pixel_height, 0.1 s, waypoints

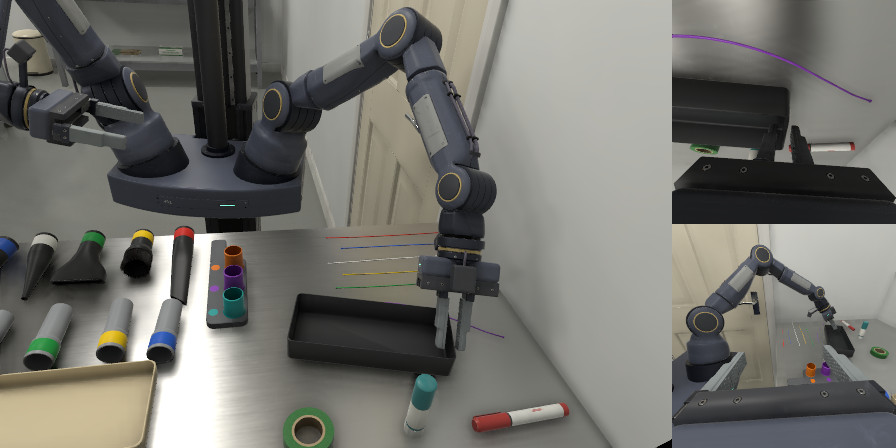R -319 295 683, 97 21 13, 14 -6 -99, 110. L 205 496 449, -5 82 -57, 100 0 -8, 18. Camera 528, 4 56 83, 100 -7 0

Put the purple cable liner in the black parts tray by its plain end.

R138135226500500500456 L454320066500501499500
